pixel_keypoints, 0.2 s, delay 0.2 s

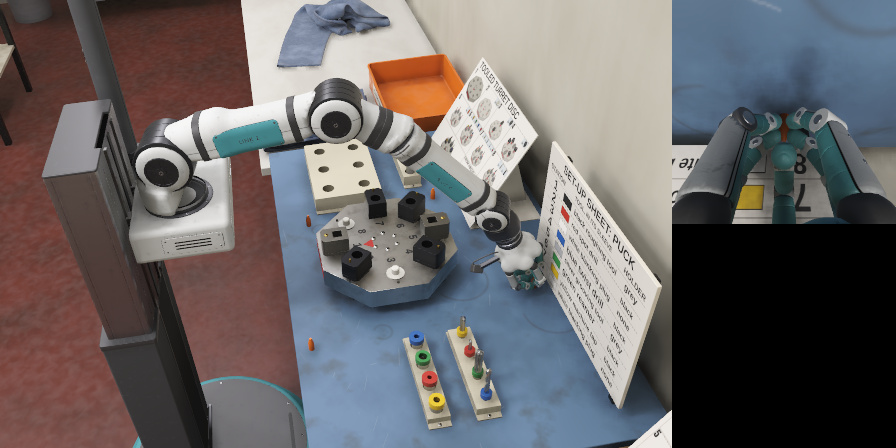R 460 126 1623, 51 61 60, 60 -76 26, 17, tips 0 -18 147, 17 -6 147, 7 7 143, 12 -17 93, -9 -5 143. Base. Camera 1192, -6 -77 -64

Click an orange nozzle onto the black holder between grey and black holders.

R670533501686583502691573499t500500500i500500500m493494494r500500500l507505495
